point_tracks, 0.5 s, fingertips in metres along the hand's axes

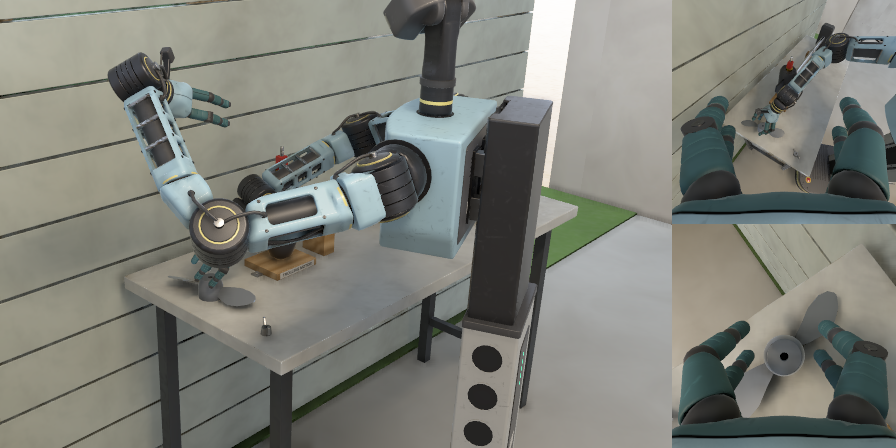R -304 107 1910, -57 80 19, -24 -38 89, 71, tips 19 -43 131, 19 44 131, -19 43 131, -19 -43 131. L -275 -209 1577, 26 14 96, 97 0 -26, 112, tips 19 66 131, 19 -66 131, -19 -66 131, -19 66 131. Base. Camera 905, 4 -92 -38
0: (231.5, 227.9, 1.887)
1: (205.3, 278.1, 1.870)
2: (201.3, 261.2, 1.951)
3 thumb: (0.019, -0.043, 0.131)
4 index: (0.019, 0.044, 0.131)
5 middle: (-0.019, 0.043, 0.131)
6 ring: (-0.019, -0.043, 0.131)
10: (162.0, 95.2, 1.462)
11: (223.0, 112.0, 1.560)
12: (159.4, 114.8, 1.594)
13 thumb: (0.019, 0.066, 0.131)
14 index: (0.019, -0.066, 0.131)
15 middle: (-0.019, -0.066, 0.131)
16 ring: (-0.019, 0.066, 0.131)
base: (0.000, 0.000, 0.000)

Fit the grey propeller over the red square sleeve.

0: (232.1, 237.1, 1.897)
1: (206.1, 287.2, 1.879)
2: (202.1, 270.0, 1.960)
3 thumb: (0.019, -0.044, 0.131)
5 middle: (-0.019, 0.044, 0.131)
6 ring: (-0.019, -0.044, 0.131)
10: (162.0, 95.3, 1.462)
11: (223.0, 112.0, 1.560)
12: (159.4, 114.7, 1.594)
